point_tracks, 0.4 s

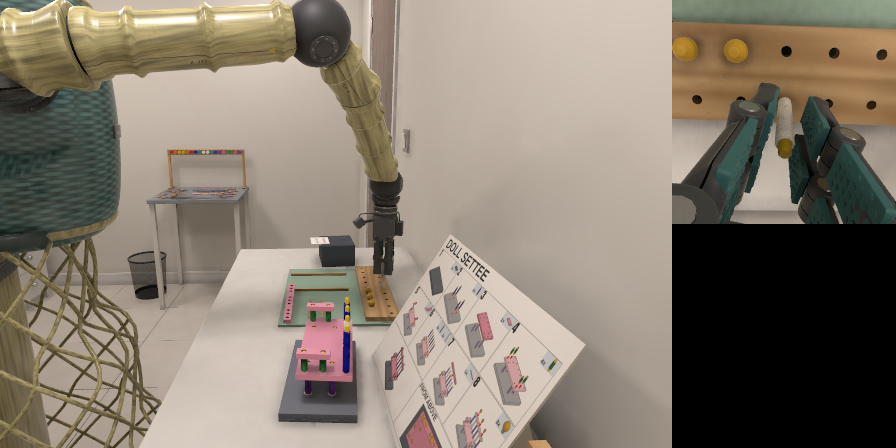R 131 117 1204, -1 97 24, 23 -24 94, 20. Base. Camera 493, 0 -97 -25
0: (384.0, 223.1, 1.175)
1: (381.5, 267.6, 1.185)
2: (383.3, 262.9, 1.223)
base: (0.000, 0.000, 0.000)

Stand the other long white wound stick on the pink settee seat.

0: (383.9, 223.9, 1.176)
1: (381.5, 268.4, 1.186)
2: (383.3, 263.6, 1.224)
